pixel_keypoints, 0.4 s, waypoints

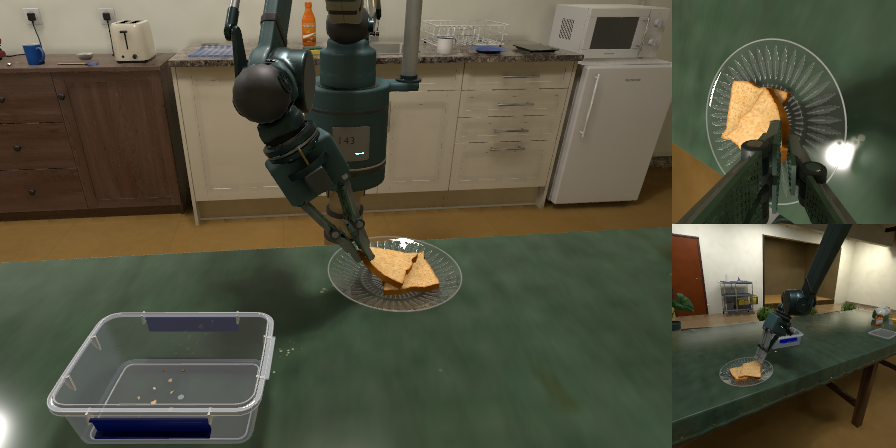R 37 40 814, 48 76 44, -83 56 -5, 6. Camera 491, 0 -88 -47

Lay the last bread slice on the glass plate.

R483462505524534504510549504
